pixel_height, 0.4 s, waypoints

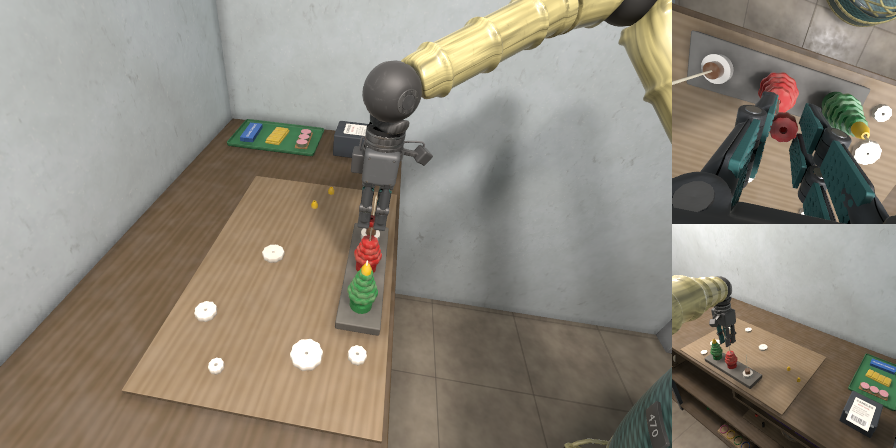R 91 423 545, -1 100 0, -15 0 -99, 24. Camera 607, 3 64 77, 100 -5 0

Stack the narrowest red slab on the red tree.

R375212183501500500491
